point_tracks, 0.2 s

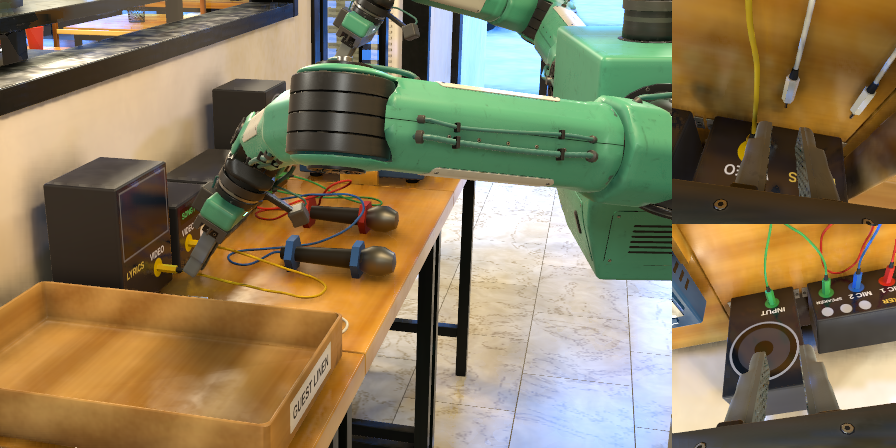R -2 -285 1783, -48 79 39, -27 29 -92, 25. L -199 56 1360, -49 78 37, -23 30 -93, 20. Base. Camera 541, 0 -95 -31
0: (365.1, 15.1, 1.736)
1: (336.9, 69.2, 1.804)
2: (330.4, 72.7, 1.762)
10: (234.1, 195.7, 1.315)
11: (190.7, 267.2, 1.341)
12: (201.0, 257.7, 1.379)
base: (0.000, 0.000, 0.000)

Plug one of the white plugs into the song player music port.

0: (364.7, 15.3, 1.737)
1: (336.6, 69.4, 1.804)
2: (330.1, 73.0, 1.762)
10: (236.9, 208.2, 1.317)
11: (193.7, 279.6, 1.343)
12: (203.8, 269.8, 1.380)
